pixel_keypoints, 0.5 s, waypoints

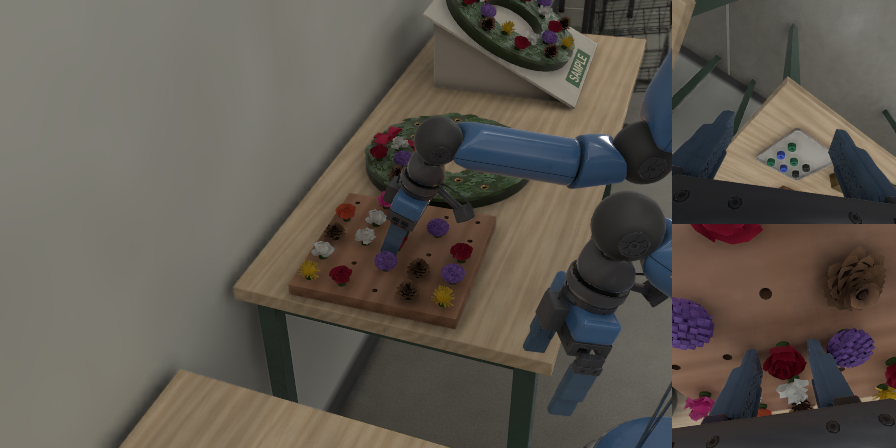R 103 27 1375, -24 70 68, -41 56 -72, 46. L 260 182 971, -23 80 55, 8 58 -81, 94. Base. Camera 1618, -7 -81 -58

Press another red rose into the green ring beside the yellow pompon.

R580447500563511495554533505 L750610500 B500500500
